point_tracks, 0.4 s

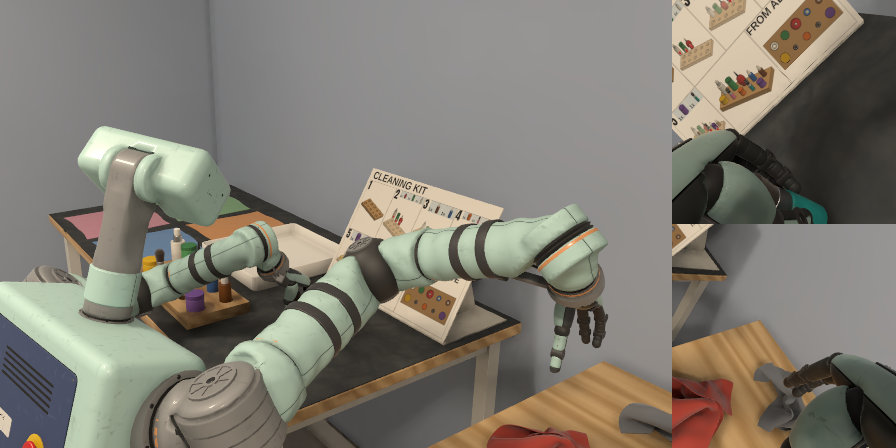R 308 165 863, 0 95 31, 70 -22 68, 81, tips 13 -10 103, 18 89 104, 3 90 105. L -77 186 1372, 0 95 32, -70 23 -68, 14, tips 13 -25 104, 18 -49 105, 3 -53 105. Base. Camera 1461, 0 -95 -32
0: (583.7, 263.9, 0.825)
1: (554.2, 364.2, 0.829)
2: (589.4, 336.8, 0.897)
3: (0.013, -0.010, 0.103)
4: (0.018, 0.089, 0.104)
5: (0.003, 0.090, 0.105)
10: (296.7, 258.9, 1.334)
11: (291.5, 315.6, 1.361)
12: (303.4, 310.5, 1.384)
13: (0.013, -0.025, 0.104)
14: (0.018, -0.049, 0.105)
15: (0.003, -0.053, 0.105)
base: (0.000, 0.000, 0.000)

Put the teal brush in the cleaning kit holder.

0: (583.5, 263.9, 0.825)
1: (554.1, 364.2, 0.829)
2: (589.3, 336.7, 0.897)
10: (292.3, 235.1, 1.321)
11: (289.5, 292.0, 1.352)
12: (296.9, 289.0, 1.366)
13: (0.014, -0.038, 0.100)
14: (0.017, -0.042, 0.102)
15: (0.004, -0.047, 0.103)
